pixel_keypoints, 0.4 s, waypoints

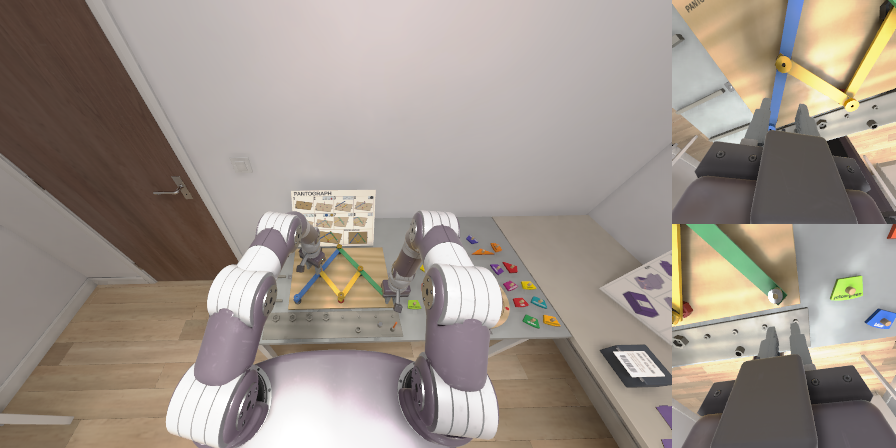R 218 301 894, 0 67 75, 100 -2 2, 20. L -93 188 953, 0 67 75, 83 41 -37, 37. Base. Camera 962, 0 -67 -74

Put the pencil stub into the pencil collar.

R568621414555640423566639423 L475540500483569500472560500 B500500500
